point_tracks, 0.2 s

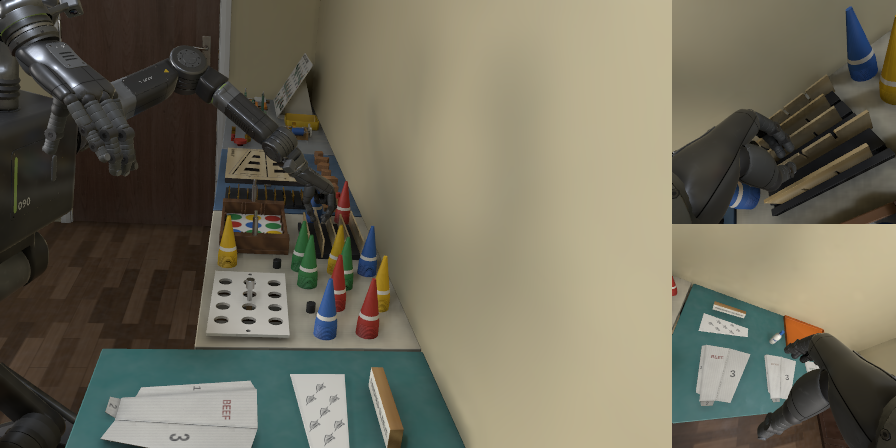R -313 -89 785, -10 92 38, 94 21 -26, 96, tips 15 -12 123, 21 106 124, 4 106 125, -13 107 122, -28 104 102. L -47 -19 1660, -4 92 39, -99 1 -14, 12, tips 15 -34 124, 24 -61 125, 6 -60 125, -10 -40 66, -22 -39 60. Base. Camera 680, 10 -92 -38
0: (82.5, 55.8, 0.739)
1: (50.0, 144.7, 0.800)
2: (126.9, 161.1, 0.769)
3: (0.015, -0.012, 0.123)
4: (0.021, 0.106, 0.124)
5: (0.004, 0.106, 0.125)
6: (-0.013, 0.107, 0.122)
7: (-0.028, 0.104, 0.102)
10: (319.1, 173.2, 1.613)
11: (311.7, 215.9, 1.657)
12: (323.5, 215.8, 1.662)
13: (0.015, -0.034, 0.124)
14: (0.024, -0.061, 0.125)
15: (0.006, -0.060, 0.125)
16: (-0.010, -0.040, 0.066)
17: (-0.022, -0.039, 0.060)
base: (0.000, 0.000, 0.000)

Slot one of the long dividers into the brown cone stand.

0: (82.9, 55.9, 0.739)
1: (50.4, 144.8, 0.800)
2: (127.3, 161.2, 0.770)
10: (319.1, 178.3, 1.619)
11: (311.6, 220.8, 1.663)
12: (323.5, 220.7, 1.667)
13: (0.015, -0.033, 0.124)
14: (0.023, -0.060, 0.125)
16: (-0.010, -0.040, 0.067)
17: (-0.021, -0.039, 0.060)
